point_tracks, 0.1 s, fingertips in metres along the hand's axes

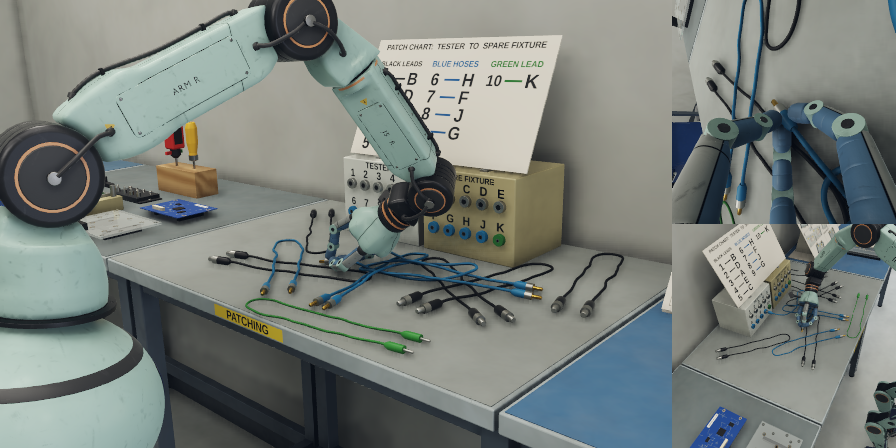R -1 65 1302, -62 50 61, 54 83 -14, 6, tips 0 -11 146, 17 3 146, -5 1 141. Base. Camera 415, -4 -96 -26
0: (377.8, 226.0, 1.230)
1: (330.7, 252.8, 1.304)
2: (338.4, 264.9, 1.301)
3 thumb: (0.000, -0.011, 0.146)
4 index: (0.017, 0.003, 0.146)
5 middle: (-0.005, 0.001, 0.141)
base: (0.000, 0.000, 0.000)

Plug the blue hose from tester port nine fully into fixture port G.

0: (377.7, 223.4, 1.228)
1: (331.4, 251.8, 1.303)
2: (337.4, 261.2, 1.300)
4 index: (0.011, 0.002, 0.143)
5 middle: (0.001, -0.001, 0.137)
